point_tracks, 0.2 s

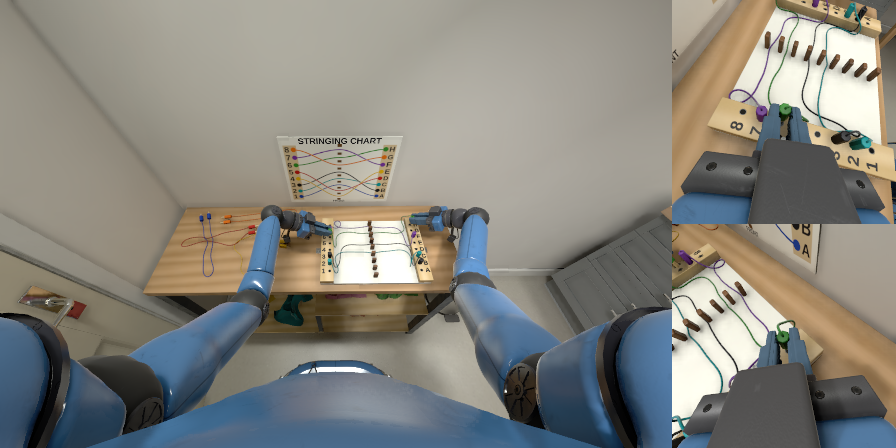R 319 -22 917, -69 -1 73, 55 -66 51, 14. L -36 27 880, 81 24 53, 15 79 -60, 14. Base. Camera 1597, 0 -60 -80
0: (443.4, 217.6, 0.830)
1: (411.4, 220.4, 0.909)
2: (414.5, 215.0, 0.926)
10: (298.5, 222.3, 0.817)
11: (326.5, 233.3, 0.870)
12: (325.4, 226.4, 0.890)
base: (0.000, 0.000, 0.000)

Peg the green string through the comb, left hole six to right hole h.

0: (443.2, 218.0, 0.832)
1: (412.0, 219.6, 0.914)
2: (413.8, 216.4, 0.924)
10: (298.3, 222.8, 0.818)
11: (326.1, 232.3, 0.876)
12: (325.4, 228.2, 0.888)
